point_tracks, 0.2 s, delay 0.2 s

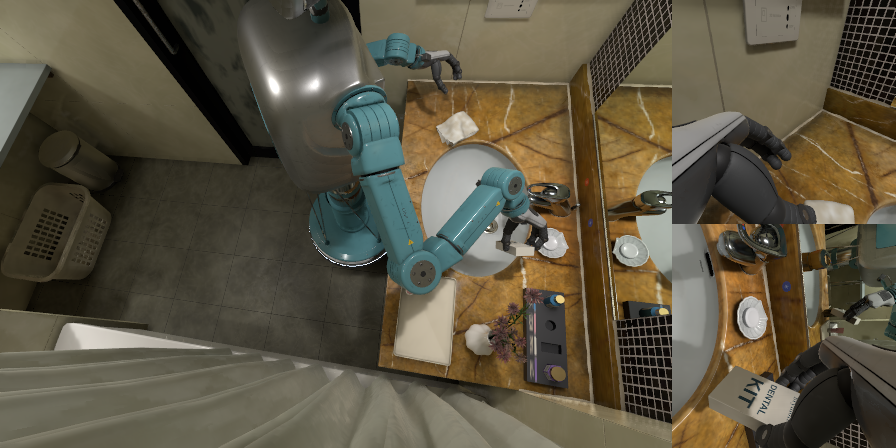R 476 57 892, 0 82 57, 100 -3 4, 42, tips 15 16 124, 21 73 125, 4 74 125. L 367 -451 1091, 60 66 46, -63 74 -23, 55, tips 15 -12 125, 21 -82 126, 5 -81 125. Base. Camera 1880, -13 -33 -93
0: (532.4, 205.8, 0.824)
1: (505.9, 245.5, 0.891)
2: (529.1, 244.6, 0.894)
3: (0.015, 0.016, 0.124)
4: (0.021, 0.073, 0.125)
5: (0.004, 0.074, 0.125)
10: (432.6, 47.9, 1.035)
11: (443.5, 89.1, 1.082)
12: (456.6, 74.1, 1.099)
13: (0.015, -0.012, 0.125)
14: (0.021, -0.082, 0.126)
15: (0.005, -0.081, 0.125)
base: (0.000, 0.000, 0.000)

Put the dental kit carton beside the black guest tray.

0: (548.7, 238.7, 0.816)
1: (526.5, 280.7, 0.866)
2: (545.4, 281.2, 0.865)
3: (0.018, 0.036, 0.120)
4: (0.020, 0.059, 0.122)
5: (0.005, 0.067, 0.124)
10: (432.6, 47.9, 1.035)
11: (443.6, 89.1, 1.082)
12: (456.6, 74.0, 1.099)
13: (0.015, -0.011, 0.125)
